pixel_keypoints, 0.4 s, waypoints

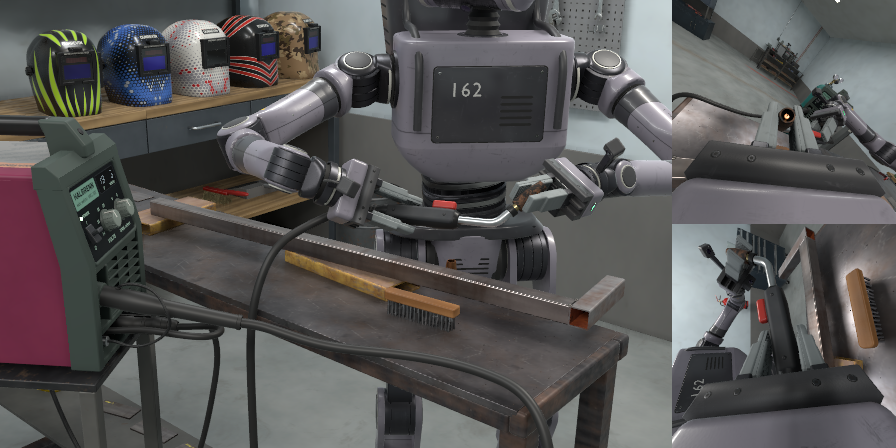R 115 -15 1343, 91 33 25, -28 94 -21, 36. L 287 -41 1277, -81 16 -57, -52 -65 56, 20. Camera 568, 0 -95 -31

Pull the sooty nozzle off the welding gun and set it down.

R501445503570478498566496505 L777422493716422497724433503
